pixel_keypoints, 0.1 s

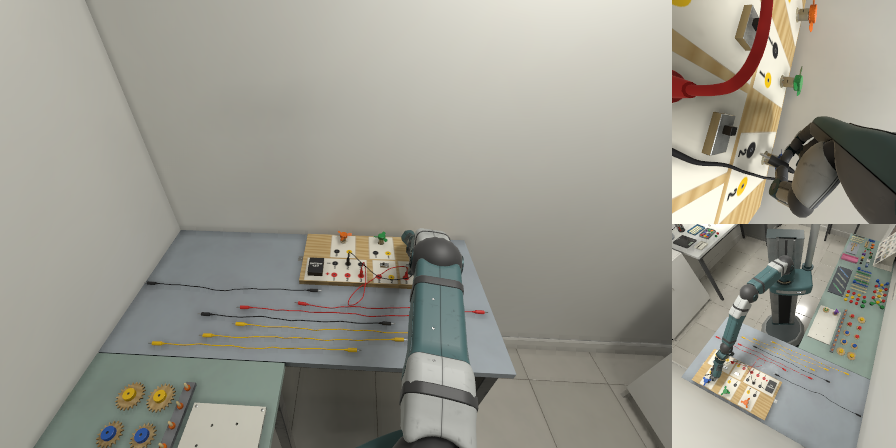R 320 75 1183, 65 22 73, -54 -53 65, 1, tips 17 35 106, 19 56 108, 7 45 63. Base. Camera 873, 0 -77 -63

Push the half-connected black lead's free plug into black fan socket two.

R568519502584530505582528499t501505498i501495497m500499501 B500500500
